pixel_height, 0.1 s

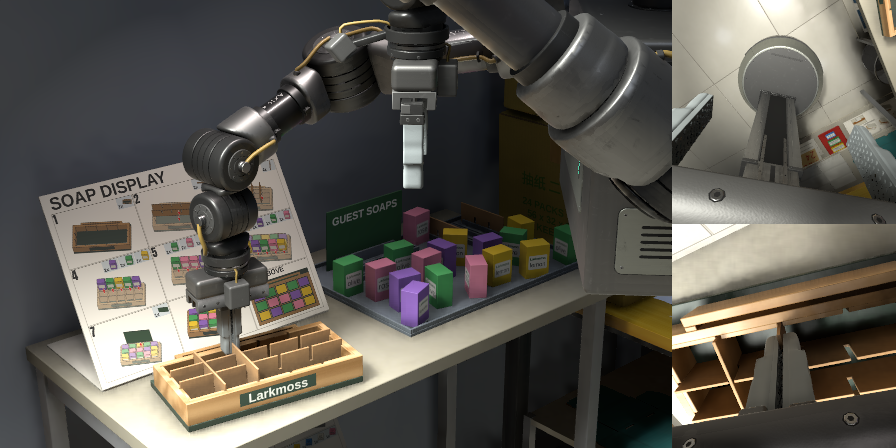R -171 759 1469, -1 100 2, 87 0 49, 2. L 82 393 1201, 0 100 0, 11 0 99, 110. Base. Camera 821, -1 36 93, 100 2 0

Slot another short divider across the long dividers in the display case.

R229346056500500500498 L415159428 B500500500
